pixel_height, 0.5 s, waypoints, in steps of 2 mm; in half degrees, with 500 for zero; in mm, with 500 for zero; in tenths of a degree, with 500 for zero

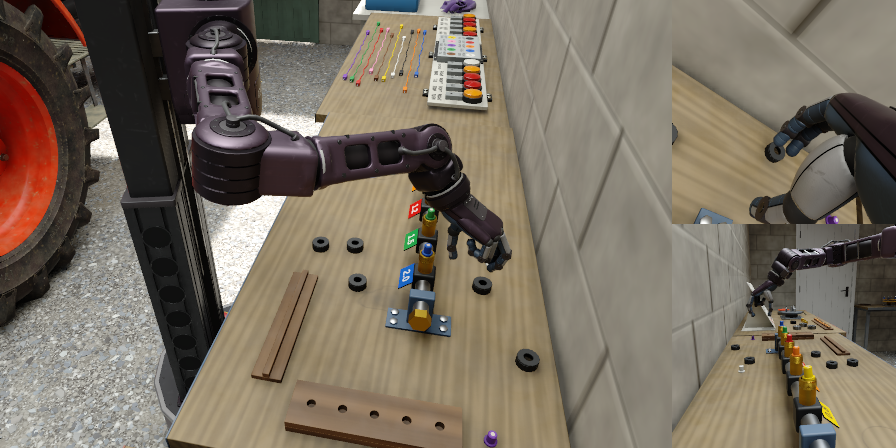R 214 507 595, -1 100 1, 94 1 -35, 45, tips 13 11 104, 20 68 105, 5 68 105, -8 33 55, -18 33 50. Base. Camera 1495, 0 60 80, 100 0 0

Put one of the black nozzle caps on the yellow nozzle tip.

R534339448499564500499t500501500i500500500m500500500r500500500l501500500 B500500500
